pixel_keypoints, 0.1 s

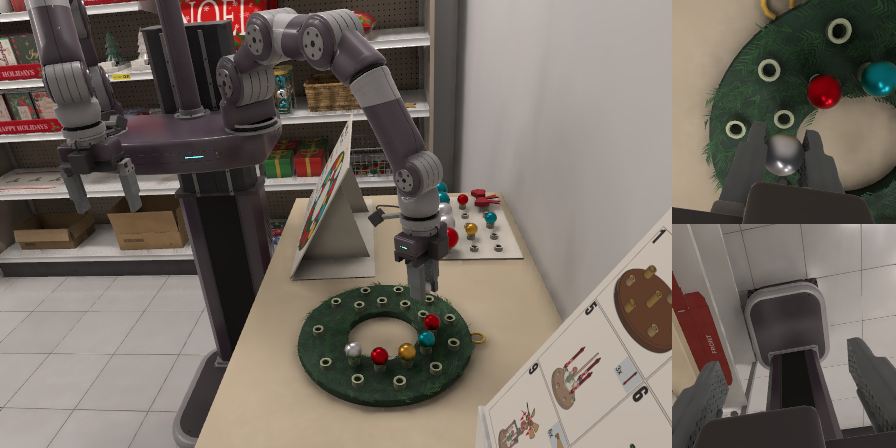R -427 -37 917, 8 88 46, -99 3 12, 94. L 162 119 897, 12 90 41, -71 37 -60, 28. Base. Camera 616, -8 -88 -46

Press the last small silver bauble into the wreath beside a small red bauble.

R253378500302467500245471500 L583514504583605513590597495 B500500500
